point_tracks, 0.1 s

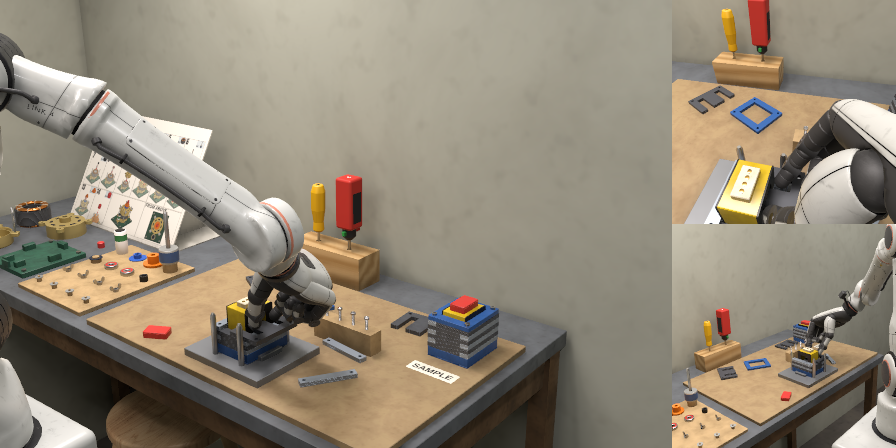R -114 151 1385, -40 69 61, 72 -18 67, 10, tips 20 44 177, 22 88 178, 9 62 104, -14 57 94, -30 56 83. Base. Camera 1496, -2 -94 -33
0: (293.1, 266.8, 1.312)
1: (259.5, 316.4, 1.375)
2: (273.4, 311.8, 1.395)
3: (0.020, 0.044, 0.177)
4: (0.022, 0.088, 0.178)
5: (0.009, 0.062, 0.104)
6: (-0.014, 0.057, 0.094)
7: (-0.030, 0.056, 0.083)
base: (0.000, 0.000, 0.000)

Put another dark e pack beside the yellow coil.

0: (298.5, 267.4, 1.299)
1: (265.4, 318.2, 1.362)
2: (279.2, 312.3, 1.384)
3: (0.022, 0.043, 0.177)
4: (0.022, 0.087, 0.178)
5: (0.009, 0.062, 0.105)
6: (-0.014, 0.057, 0.093)
7: (-0.030, 0.056, 0.084)
